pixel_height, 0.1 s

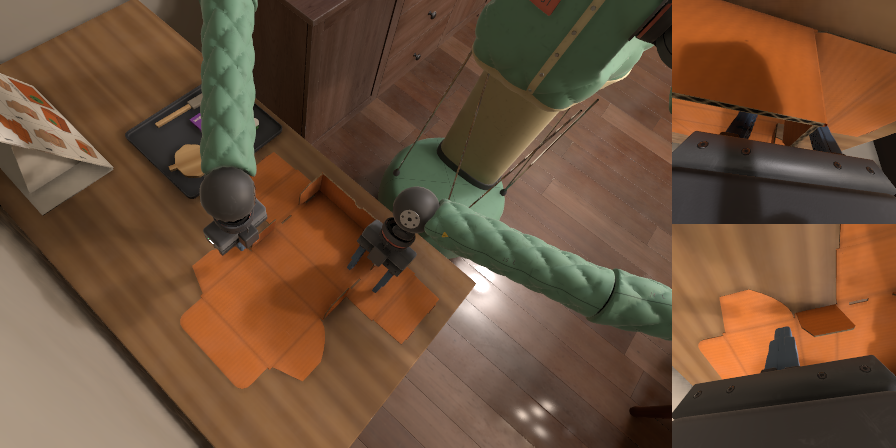R -107 794 320, 0 100 0, 68 0 73, 0. L 160 849 279, -32 88 -35, 73 0 -68, 64. Base. Camera 866, 10 90 42, 99 -11 0

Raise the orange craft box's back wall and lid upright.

R243247050500499500501 L363276005499499500500 B500500500
